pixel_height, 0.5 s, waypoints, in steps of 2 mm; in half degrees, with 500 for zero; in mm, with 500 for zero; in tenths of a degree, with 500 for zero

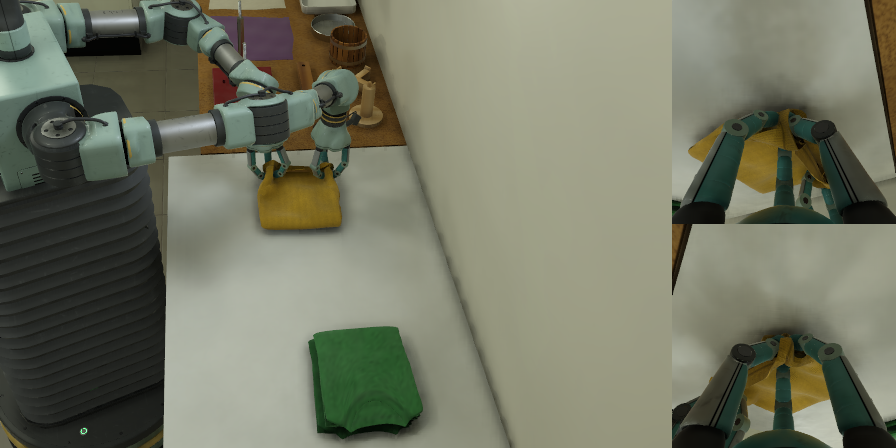R 52 1158 1329, -4 100 -6, 33 -5 -94, 6, tips 0 -5 147, 8 8 148, -14 7 144. L -88 1159 1320, 11 99 -2, -6 3 100, 7, tips 0 4 147, 9 -10 147, -16 -8 143. Base. Camera 1995, 5 71 70, 100 -6 0

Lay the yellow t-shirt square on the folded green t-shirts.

R333158489514500491499t500518488i477484483m516493491 L268158489504499493501t500482489i479517485m510505495 B500500500
